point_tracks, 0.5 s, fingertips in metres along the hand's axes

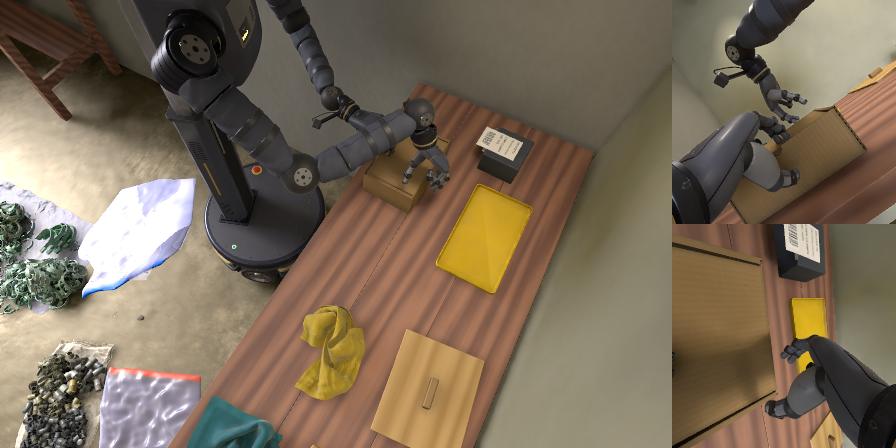R 229 -113 1184, -31 73 61, 94 13 33, 70, tips 15 4 125, 23 89 125, 6 89 125, -10 41 66, -22 39 59. L 137 -215 1284, 56 76 35, -47 -6 88, 48, tips 15 -16 124, 24 -78 125, 6 -79 126, -10 -40 66, -21 -39 59. Base. Camera 1915, -3 -46 -89
0: (439.8, 144.3, 1.111)
1: (404.8, 178.7, 1.170)
2: (433.8, 183.9, 1.199)
3 thumb: (0.015, 0.004, 0.125)
4 index: (0.023, 0.089, 0.125)
5 middle: (0.006, 0.089, 0.125)
6 ring: (-0.010, 0.041, 0.066)
7 little: (-0.022, 0.039, 0.059)
10: (359.6, 115.8, 1.243)
11: (375.2, 151.0, 1.314)
12: (388.2, 149.0, 1.254)
13 thumb: (0.015, -0.016, 0.124)
14 index: (0.024, -0.078, 0.125)
15 middle: (0.006, -0.079, 0.126)
16 ring: (-0.010, -0.040, 0.066)
17 little: (-0.021, -0.039, 0.059)
base: (0.000, 0.000, 0.000)

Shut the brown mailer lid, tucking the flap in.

0: (438.6, 144.4, 1.100)
1: (399.6, 178.1, 1.159)
2: (437.3, 183.7, 1.195)
3 thumb: (0.015, -0.011, 0.123)
4 index: (0.024, 0.104, 0.125)
5 middle: (0.006, 0.104, 0.125)
7 little: (-0.021, 0.039, 0.060)
10: (358.1, 112.1, 1.232)
11: (374.6, 147.5, 1.302)
12: (387.0, 145.3, 1.245)
13 thumb: (0.015, -0.015, 0.125)
14 index: (0.024, -0.075, 0.125)
15 middle: (0.006, -0.075, 0.125)
